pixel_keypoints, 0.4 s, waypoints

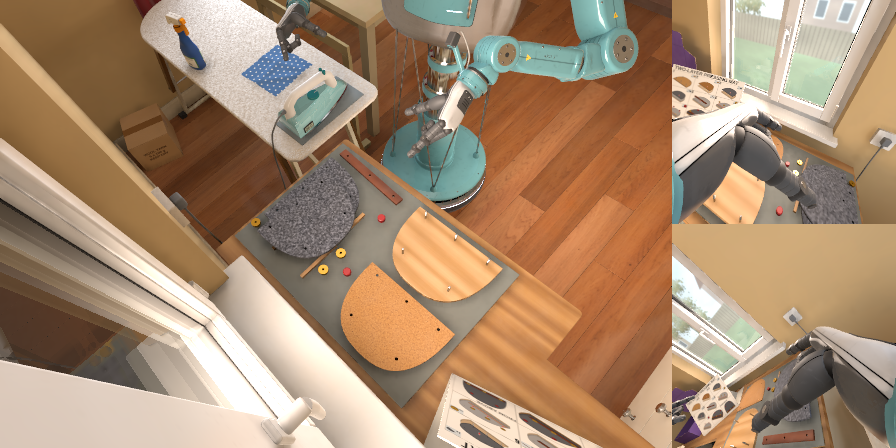R -85 -470 1096, 54 77 -35, -83 56 -5, 72, tips 15 -12 123, 15 106 124, 6 44 75. L 160 -195 884, -75 30 59, 4 -87 50, 72, tips 15 12 123, 15 -106 124, 6 -44 75. Base. Camera 1043, -12 -46 -88

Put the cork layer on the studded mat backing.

R445192500480220500454246500t500500500i500500500m500500501 L626325505574342503576388510t500500500i500500500m500500501
